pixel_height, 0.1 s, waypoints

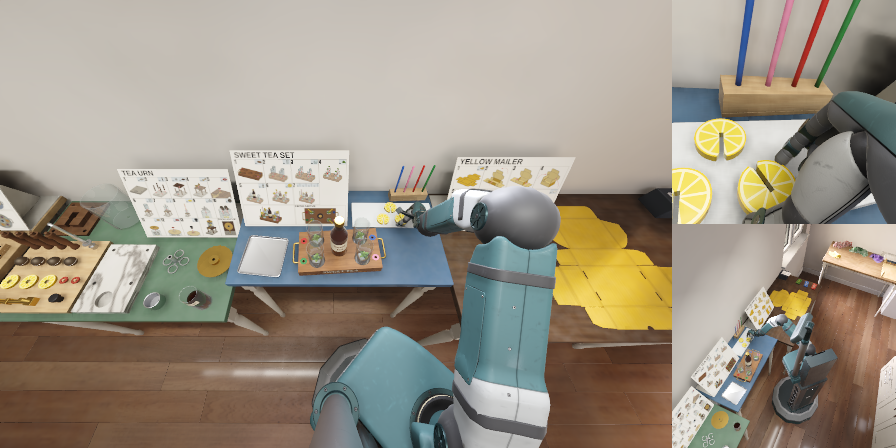R 275 754 515, -32 91 26, 61 -1 80, 36, tips 15 5 124, 15 69 126, 6 43 72. Base. Head 44 57. Camera 792, 0 84 54, 100 0 0

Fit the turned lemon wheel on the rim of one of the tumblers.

R395204103499471480485t500502500i500497499m500500501 B500500500 E496500
